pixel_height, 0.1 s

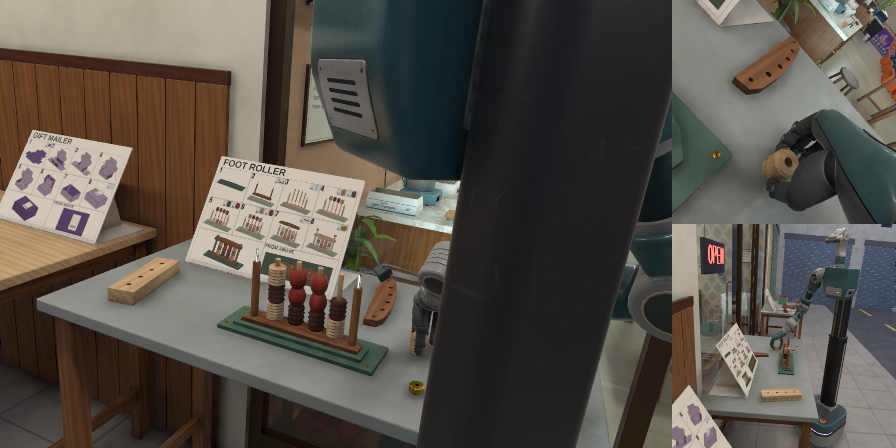R 206 480 876, 0 100 1, 15 -1 99, 29, tips 15 25 124, 21 69 126, 4 68 125, -13 64 122, -28 66 109. Base. Camera 504, 3 28 96, 100 -9 0

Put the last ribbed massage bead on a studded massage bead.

R419329050500500500485t500511498i500494499m500497499r500500500l500500500 B500500500
